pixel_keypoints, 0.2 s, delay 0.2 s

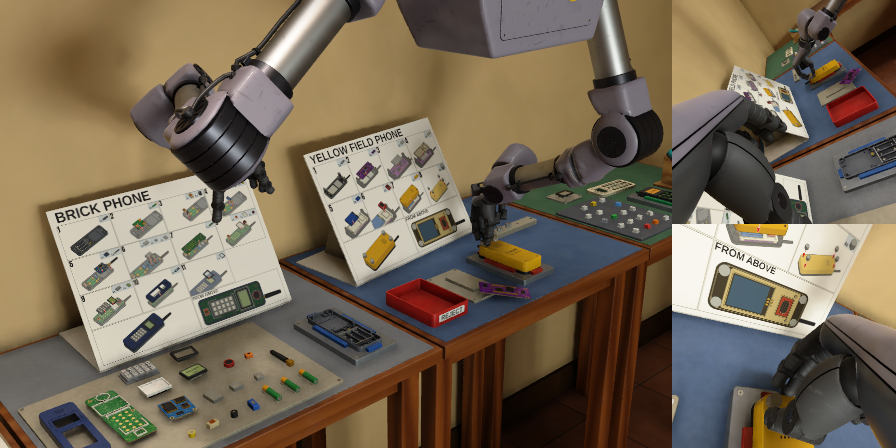R 330 29 1850, 2 94 35, -24 -34 91, 19, tips 15 30 125, 22 64 125, 5 64 125, -11 40 66, -27 38 59. L -162 -40 1423, 16 88 45, -64 45 -63, 96, tips 15 12 123, 26 -105 124, 5 -106 125, -16 -106 122, -40 -102 103. Base. Camera 767, -3 -93 -36

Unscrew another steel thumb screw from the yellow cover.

R647442501641523501649513501t500499500i500500500m500501500r500500499l500500499 L390368500t500500500m500500500
